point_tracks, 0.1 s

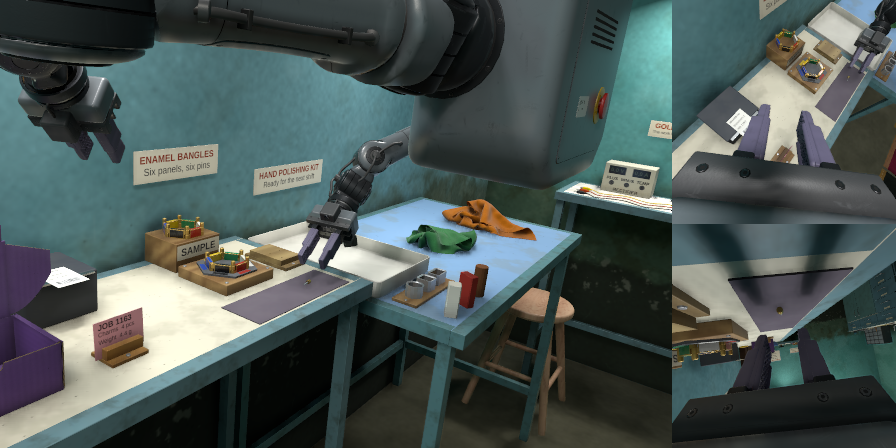R -44 67 1137, -39 69 -61, 91 20 -36, 34. L -316 -101 774, 0 45 89, 99 11 -5, 34. Base. Camera 436, 9 -96 -28
0: (336.1, 215.2, 1.210)
1: (300.4, 254.0, 1.146)
2: (325.0, 260.0, 1.127)
10: (61.8, 88.6, 0.667)
11: (118.8, 149.5, 0.773)
12: (79.8, 145.2, 0.775)
base: (0.000, 0.000, 0.000)

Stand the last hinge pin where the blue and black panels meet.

0: (334.3, 222.7, 1.207)
1: (302.7, 263.0, 1.141)
2: (318.5, 267.0, 1.128)
10: (61.9, 88.7, 0.667)
11: (118.9, 149.6, 0.773)
12: (79.9, 145.4, 0.775)
